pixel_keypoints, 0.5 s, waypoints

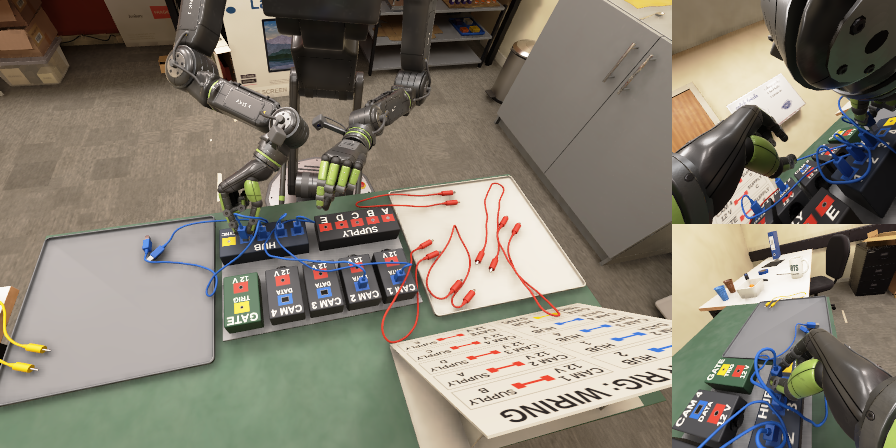R -192 7 634, 2 99 15, -99 4 -11, 5, tips 19 29 125, 16 54 126, 6 45 62, -10 43 56, -22 41 51. L -24 -41 605, -28 96 5, 22 1 97, 12, tips 15 -27 124, 15 -66 125, 6 -43 74, -10 -41 66, -21 -39 59. Base. Camera 625, 5 -56 -82

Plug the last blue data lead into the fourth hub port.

R397415487409502509399504506t499521493i504480491m500500500r500500499l501499501 L504376500489468504485466495t500500500i500500500m500500500r500500499l501501499 B500500500
